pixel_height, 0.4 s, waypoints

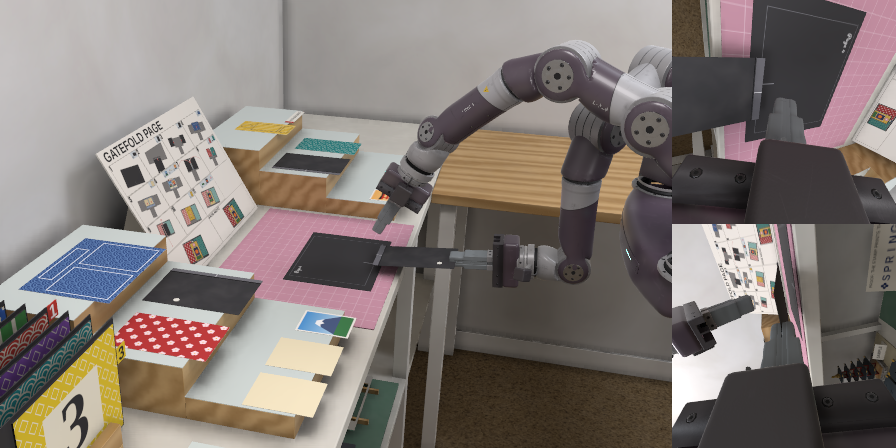R 252 677 1334, -97 9 24, 9 100 -2, 0. L 99 618 1361, -45 89 11, -86 -46 22, 0. Base. Camera 713, 1 41 91, 100 -2 0

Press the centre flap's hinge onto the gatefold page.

R455261029 L379229083500500500501 B500500500
